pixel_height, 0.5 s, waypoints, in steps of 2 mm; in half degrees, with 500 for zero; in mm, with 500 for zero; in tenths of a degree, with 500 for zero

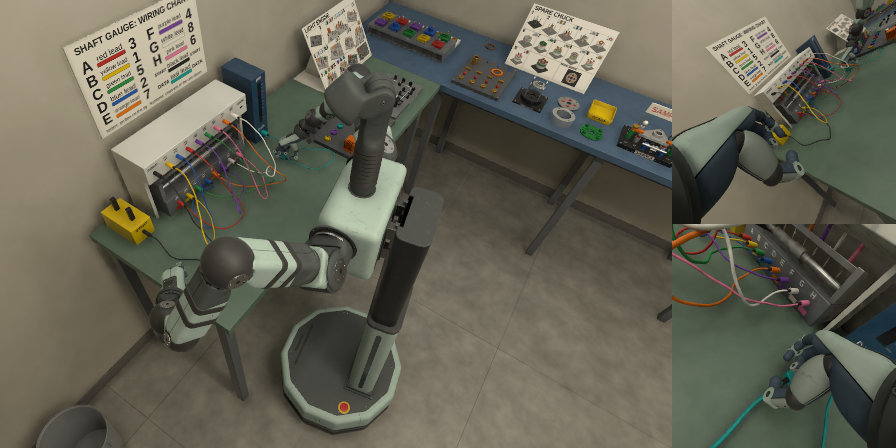R -93 1224 1269, -2 95 -31, -100 1 9, 16, tips 14 20 90, 14 60 92, 5 37 63, -8 34 56. L -292 1005 575, 10 91 40, 41 33 -85, 13, tips 14 -21 90, 14 -58 91, 5 -36 63, -8 -34 56. Base. Camera 2106, 7 79 62, 100 -8 0

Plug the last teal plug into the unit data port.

R288157443491566504501t500500500i500500500m500500500r500500500 L187281551t500501500i500500500m500500500r500500499 B500500500
